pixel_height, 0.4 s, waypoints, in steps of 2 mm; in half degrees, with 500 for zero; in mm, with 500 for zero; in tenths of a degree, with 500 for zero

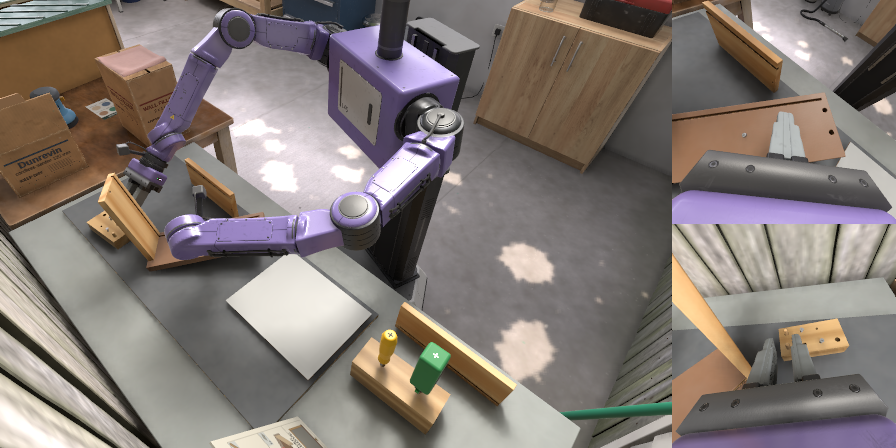R -521 762 736, -47 57 -68, -82 1 57, 24. L -252 750 674, 10 65 76, 99 0 -13, 0. Base. Camera 1624, 3 74 67, 100 -4 0

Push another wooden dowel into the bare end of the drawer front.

R126207431500499500500 L225226432 B500500501
